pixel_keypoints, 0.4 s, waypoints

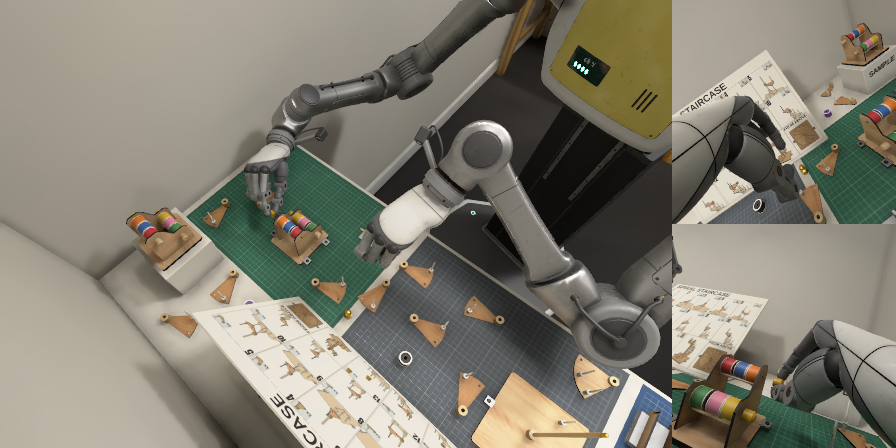R -138 -31 787, 2 99 14, -47 13 -87, 0, tips 17 39 134, 17 64 135, 7 47 75, -11 44 67. L 70 44 633, -19 54 82, 76 -45 47, 12, tips 16 -31 122, 18 -71 124, 7 -47 80, -11 -43 71. Base. Camera 737, -4 -50 -87

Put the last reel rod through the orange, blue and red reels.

R432392500437477496433478503t499503500i500497499m500500500r500500499 L578493698564515683553534690t500500500i500500500m500500500r500500500 B500500500
